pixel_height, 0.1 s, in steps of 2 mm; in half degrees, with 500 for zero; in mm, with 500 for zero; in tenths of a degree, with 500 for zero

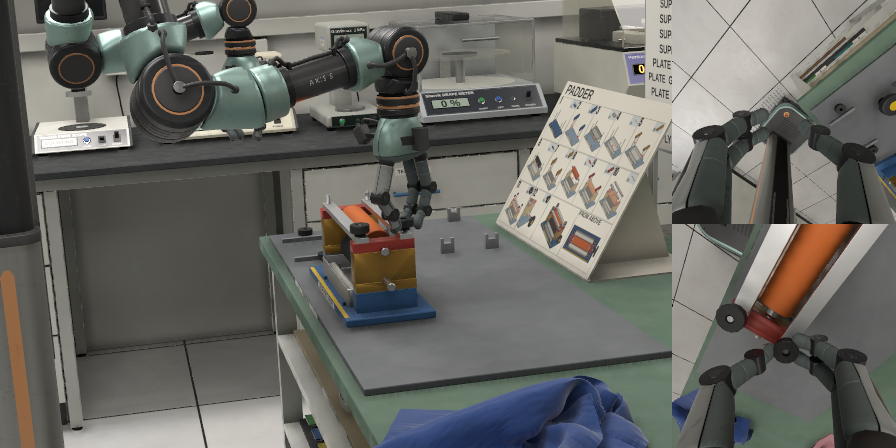R 75 360 1531, 0 100 0, 67 0 74, 17, tips 0 -17 144, 12 17 146, -12 17 146. L -190 314 2147, 0 100 0, 83 0 -55, 32, tips 0 25 146, 12 -24 147, -12 -24 147. Base. Camera 1332, -1 23 97, 100 5 0

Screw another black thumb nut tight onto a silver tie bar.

R401218487500557500485t500523489i500482493m500482493 L245131509500500500499i500499500m500500500 B500500500
